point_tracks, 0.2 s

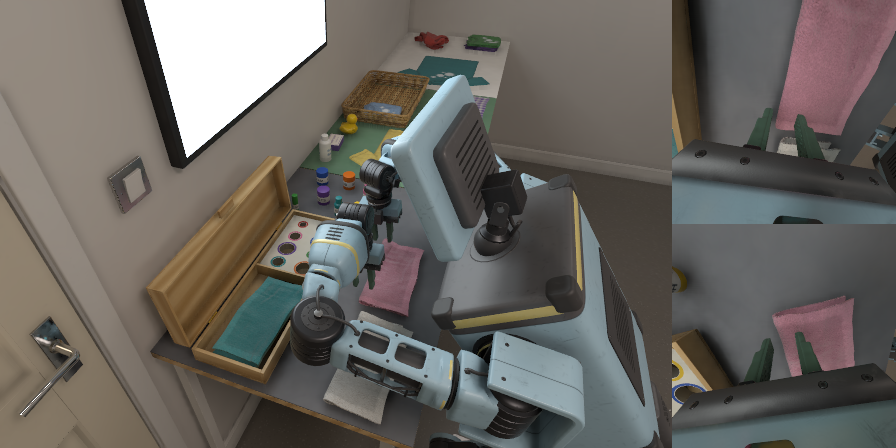R 134 36 1272, 13 79 60, 93 12 -36, 32. L 71 150 1139, 13 78 61, 93 12 -35, 32. Base. Camera 899, -2 -77 -64
0: (378.7, 201.3, 1.200)
1: (373.1, 234.3, 1.281)
2: (390.4, 236.7, 1.263)
10: (358.4, 246.4, 1.066)
11: (372.4, 283.1, 1.130)
12: (353.3, 279.8, 1.148)
base: (0.000, 0.000, 0.000)

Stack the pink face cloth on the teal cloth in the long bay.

0: (378.3, 203.7, 1.206)
1: (372.8, 236.4, 1.287)
2: (390.0, 238.8, 1.269)
10: (358.3, 248.8, 1.071)
11: (372.3, 285.2, 1.135)
12: (353.3, 281.9, 1.153)
